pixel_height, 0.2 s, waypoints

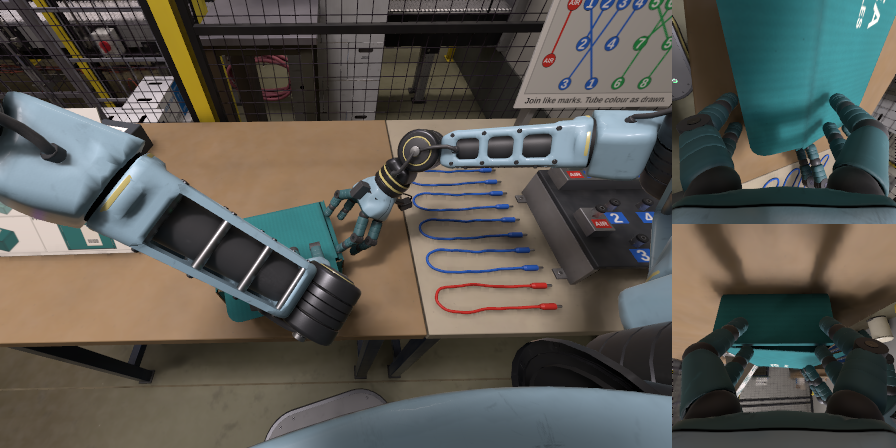R 12 485 335, -59 79 -16, 27 0 -96, 73, tips 19 -45 131, 19 45 131, -19 45 131, -19 -45 131. L -47 486 226, -14 85 51, -22 -53 82, 95, tips 19 55 131, 19 -56 131, -19 -58 131, -19 55 131. Base. Camera 566, 0 81 59, 100 0 0

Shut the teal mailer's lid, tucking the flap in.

R341233068501500497501t500500500i500500500m500500501r500496500 L308270084498500500499t500500500i500500500m500501501r500500500 B500500500
